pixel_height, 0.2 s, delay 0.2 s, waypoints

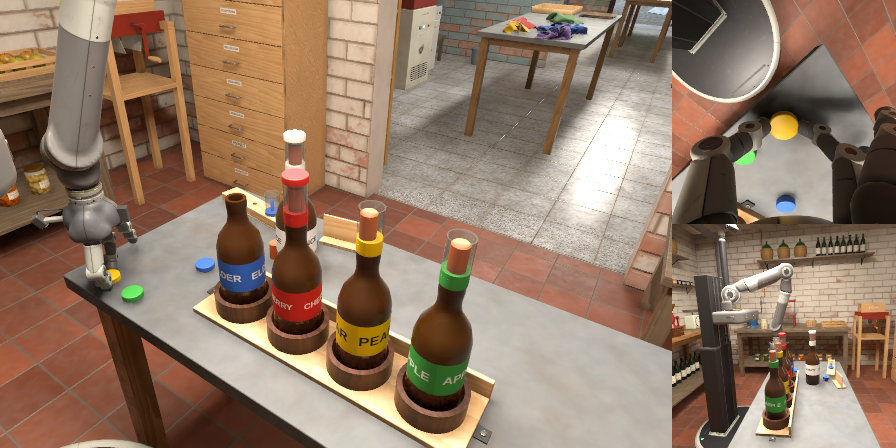R -450 600 774, 0 100 1, -20 -1 98, 32, tips 0 -29 175, 30 118 162, 0 27 177, -30 116 164. Camera 612, 2 52 85, 100 -3 0

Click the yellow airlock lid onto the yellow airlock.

R127249080500500500485t500532486i500482512m500453475r500483511
